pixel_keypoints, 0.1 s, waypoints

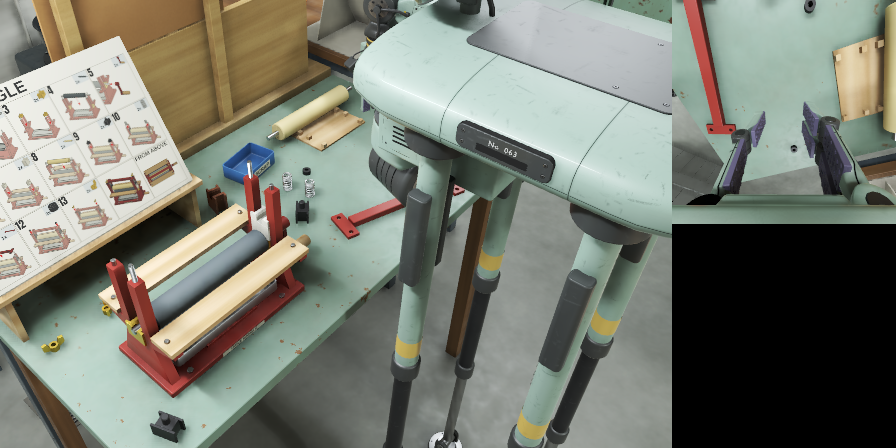R 94 -260 1445, -1 74 67, -52 -57 63, 48. Base. Camera 928, 0 -74 -67

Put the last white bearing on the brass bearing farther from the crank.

R553252537555333534545311537 B500500500
